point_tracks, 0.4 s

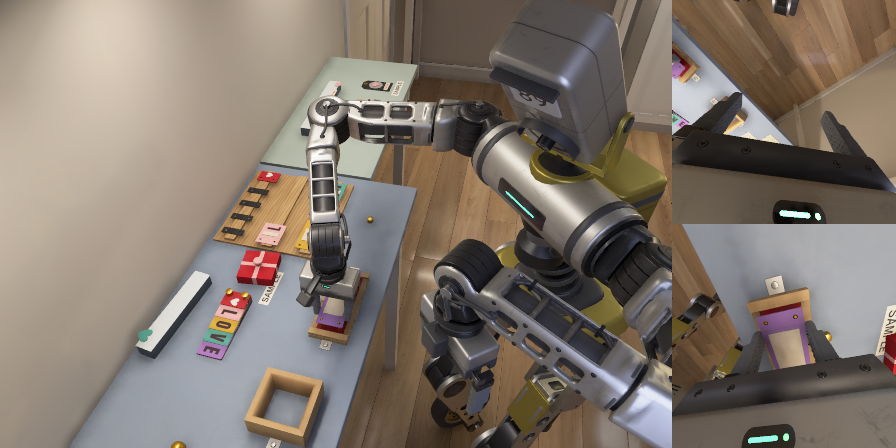R -7 182 1129, 5 73 69, -95 -17 25, 57. L 163 207 767, 5 73 69, 40 61 -68, 110. Base. Camera 952, -5 -73 -68
0: (328.2, 271.8, 1.047)
1: (349.5, 313.7, 1.120)
2: (314.3, 306.2, 1.139)
10: (458.5, 317.6, 0.685)
11: (475.9, 407.7, 0.723)
12: (426.0, 334.3, 0.811)
base: (0.000, 0.000, 0.000)

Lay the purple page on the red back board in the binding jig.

0: (328.5, 278.7, 1.062)
1: (348.3, 319.4, 1.135)
2: (315.8, 312.3, 1.153)
